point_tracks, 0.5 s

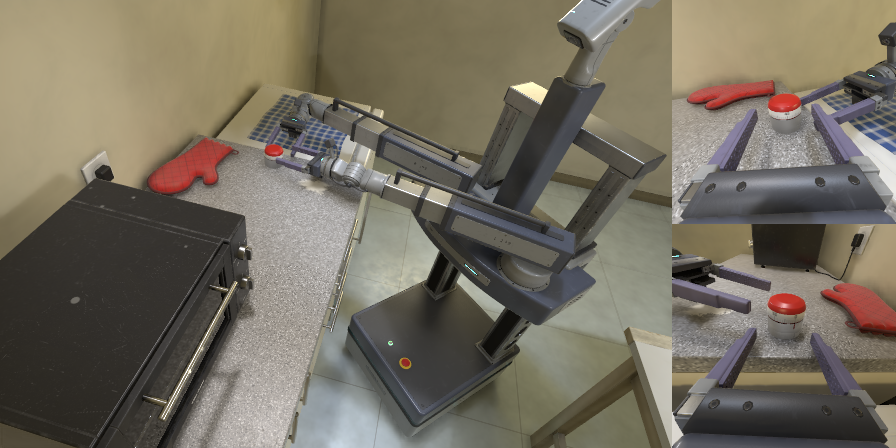R -188 -253 1368, -33 80 -50, -94 -29 15, 80. L -155 -223 1290, -88 -32 36, 48 -57 67, 80. Camera 1722, 11 -71 -69
0: (293.1, 124.7, 1.428)
1: (293.4, 152.6, 1.360)
2: (266.2, 144.9, 1.376)
10: (319.1, 163.4, 1.248)
11: (295.2, 146.5, 1.324)
12: (277.9, 160.8, 1.257)

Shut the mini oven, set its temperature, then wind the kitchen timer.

0: (286.5, 130.8, 1.399)
1: (288.2, 160.2, 1.335)
2: (260.1, 153.0, 1.348)
10: (307.0, 159.0, 1.262)
11: (284.1, 143.3, 1.340)
12: (266.4, 157.3, 1.274)
